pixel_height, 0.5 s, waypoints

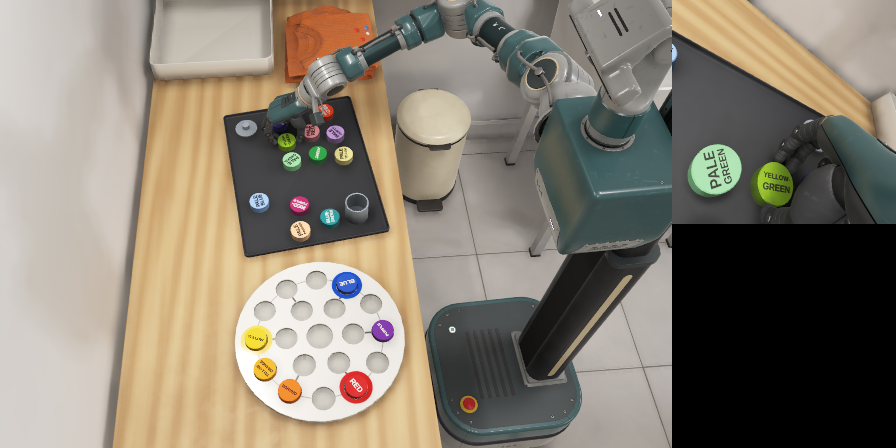R -131 1205 1019, 0 100 1, -100 0 4, 41, tips 15 17 125, 24 74 125, 6 71 125, -10 40 66, -22 39 60. Base. Camera 1232, -1 84 54, 100 1 0

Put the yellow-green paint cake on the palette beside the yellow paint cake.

R281144070500493500482t501512498i499494499m500498499r500500494l501501496
